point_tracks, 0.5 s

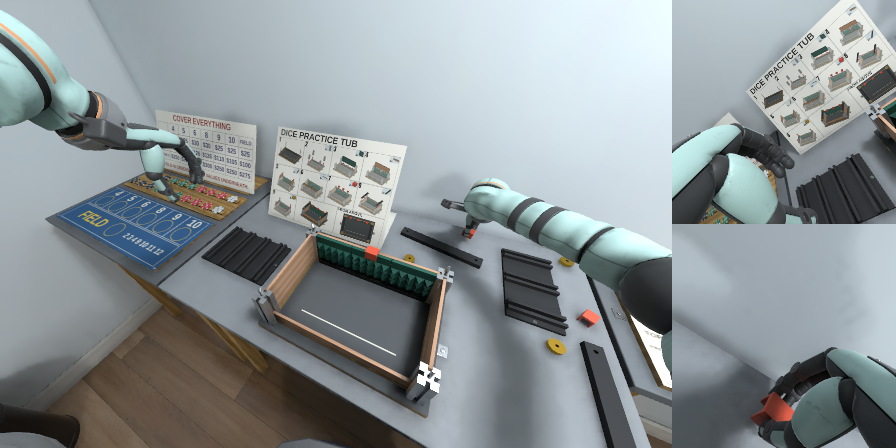R 398 20 670, 3 74 68, 70 -50 51, 17, tips 12 24 104, 20 54 105, 5 54 105. L -250 -62 369, 4 74 67, -20 66 -72, 40, tips 13 -13 105, 20 -65 106, 6 -66 106. Base. Camera 516, -3 -74 -67
0: (484.6, 197.1, 0.589)
1: (465.4, 233.1, 0.661)
2: (470.4, 226.6, 0.680)
3: (0.012, 0.024, 0.104)
4: (0.020, 0.054, 0.105)
5: (0.005, 0.054, 0.105)
10: (138.0, 105.6, 0.289)
11: (170.2, 195.6, 0.347)
12: (195.4, 175.8, 0.391)
13: (0.013, -0.013, 0.105)
14: (0.020, -0.065, 0.106)
15: (0.006, -0.066, 0.106)
base: (0.000, 0.000, 0.000)

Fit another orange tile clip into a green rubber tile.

0: (470.5, 192.8, 0.565)
1: (453.5, 229.6, 0.639)
2: (456.5, 225.4, 0.651)
3: (0.014, 0.039, 0.100)
4: (0.019, 0.047, 0.103)
5: (0.005, 0.047, 0.103)
10: (137.9, 105.6, 0.289)
11: (170.1, 195.7, 0.347)
12: (195.4, 175.8, 0.391)
